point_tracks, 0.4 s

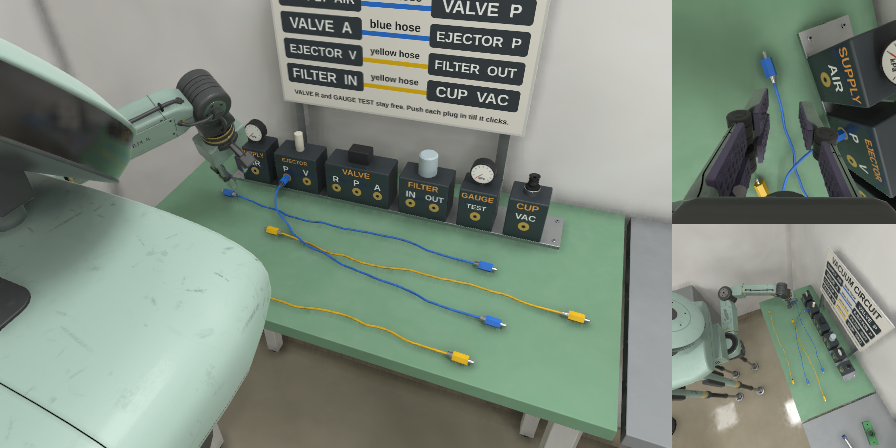R -211 -108 1087, 3 40 91, 68 -68 28, 29. Base. Camera 699, -6 -76 -65
0: (220.0, 138.6, 0.977)
1: (224.4, 178.3, 1.080)
2: (241.6, 163.0, 1.093)
base: (0.000, 0.000, 0.000)

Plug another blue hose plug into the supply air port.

0: (214.0, 145.4, 0.992)
1: (220.6, 185.4, 1.093)
2: (233.1, 167.3, 1.110)
